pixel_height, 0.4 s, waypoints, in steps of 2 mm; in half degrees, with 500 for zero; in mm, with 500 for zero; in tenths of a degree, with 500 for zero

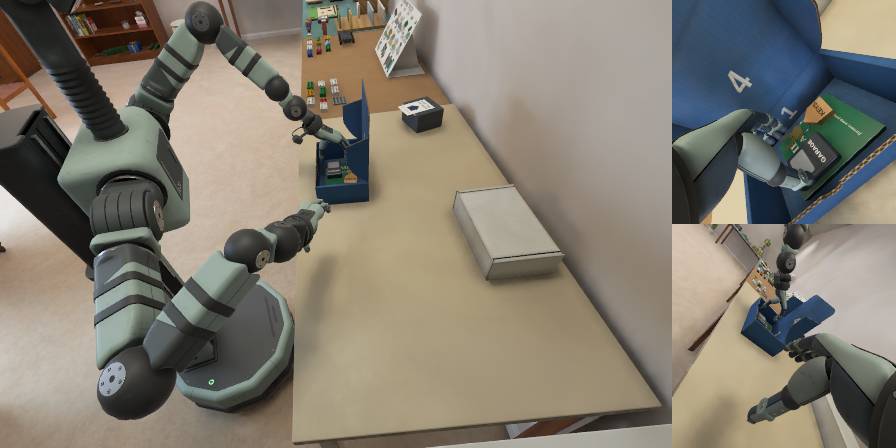R -103 540 505, 9 94 33, 28 -35 90, 81, tips 13 -11 103, 18 89 104, 3 89 105, -10 90 102. L -60 608 874, 1 100 0, -100 1 -3, 63, tips 13 -1 105, 18 -77 105, 3 -77 105, -11 -77 102. Base. Camera 1462, -7 72 69, 100 9 0

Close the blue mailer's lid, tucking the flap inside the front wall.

R312227462t500500500i500500500m500500500r500499500 L331146453499510485499t500500500i500500500m500499500r500501500 B500500500
